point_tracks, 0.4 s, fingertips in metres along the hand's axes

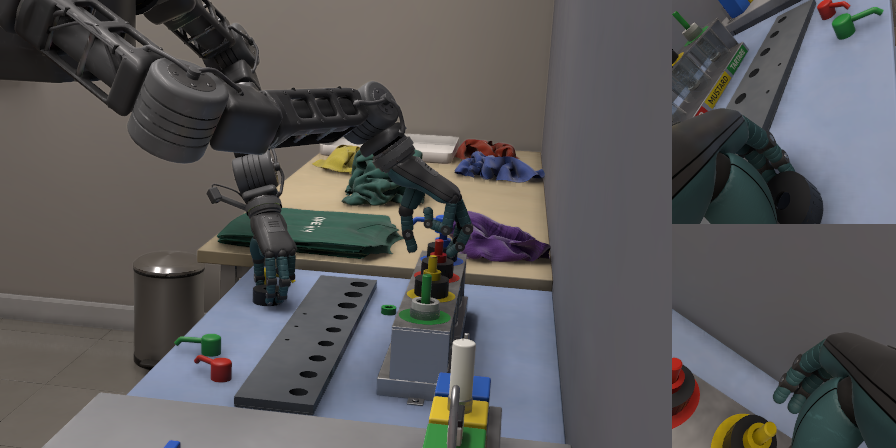R 144 32 1523, -3 97 24, 99 6 -15, 43, tips 15 18 124, 24 76 125, 6 76 126, -10 41 62. L -121 121 1810, -4 97 24, -45 -23 86, 47, tips 15 -14 125, 24 -76 126, 6 -76 126, -10 -40 66. Base. Camera 559, 4 -97 -23
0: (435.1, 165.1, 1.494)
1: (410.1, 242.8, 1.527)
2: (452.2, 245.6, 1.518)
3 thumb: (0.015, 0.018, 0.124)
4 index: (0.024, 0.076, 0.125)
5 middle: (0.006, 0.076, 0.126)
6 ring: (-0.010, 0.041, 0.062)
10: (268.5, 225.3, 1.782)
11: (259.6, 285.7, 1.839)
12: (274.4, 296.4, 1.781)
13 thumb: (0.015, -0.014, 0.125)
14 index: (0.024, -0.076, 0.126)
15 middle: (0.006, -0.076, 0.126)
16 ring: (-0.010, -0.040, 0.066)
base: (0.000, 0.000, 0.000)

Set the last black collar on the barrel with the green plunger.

0: (388.5, 158.8, 1.467)
1: (363.6, 239.5, 1.491)
2: (406.2, 239.6, 1.499)
3 thumb: (0.015, 0.017, 0.124)
6 ring: (-0.010, 0.041, 0.066)
10: (274.5, 215.6, 1.762)
11: (266.8, 278.2, 1.812)
12: (278.8, 285.9, 1.770)
13 thumb: (0.017, -0.036, 0.121)
14 index: (0.023, -0.067, 0.124)
15 middle: (0.006, -0.067, 0.123)
16 ring: (-0.010, -0.040, 0.063)
